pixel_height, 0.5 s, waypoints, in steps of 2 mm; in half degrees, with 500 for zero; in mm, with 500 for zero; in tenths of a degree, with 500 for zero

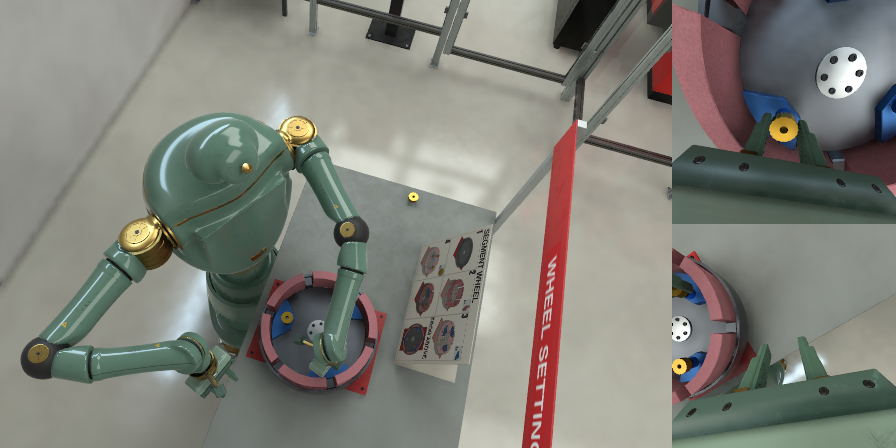R -202 1277 154, 31 93 -22, -58 0 -81, 39. L 60 1368 231, 0 100 0, 60 0 80, 35. Base. Camera 2307, 6 90 44, 100 -6 0

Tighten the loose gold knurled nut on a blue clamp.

L325361469500500500514 B500500500
